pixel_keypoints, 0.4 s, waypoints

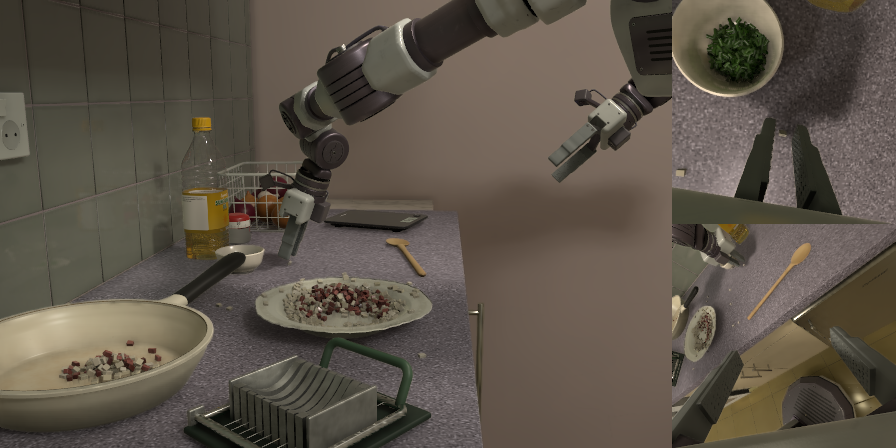R 419 -108 1254, -73 66 14, 35 20 92, 104. L -95 63 1267, -32 90 30, 34 -18 92, 20. Camera 318, -1 -98 -19

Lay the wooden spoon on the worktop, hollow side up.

R770348500 L469476503453558499446563508
